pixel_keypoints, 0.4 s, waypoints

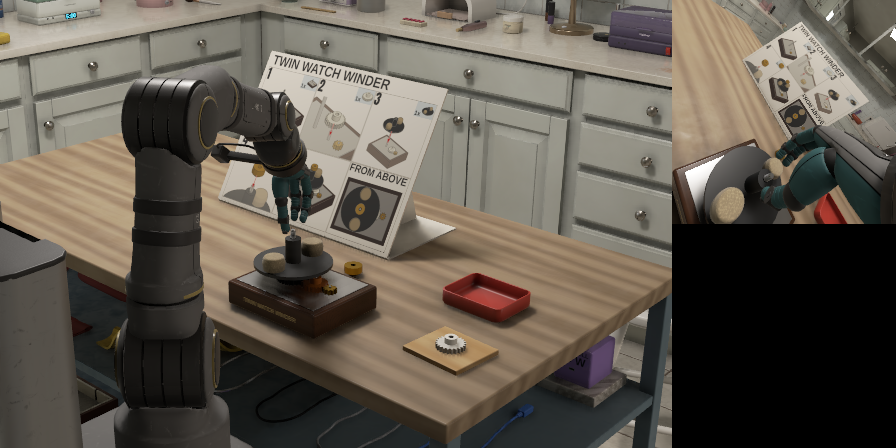R -65 -6 1632, 0 93 37, 38 -34 86, 37, tips 12 15 105, 20 64 106, 6 64 105. Base. Camera 732, 0 -93 -37

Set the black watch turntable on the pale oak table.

R455408507450531508463513505t500503500i500498500m500498500 B500500500
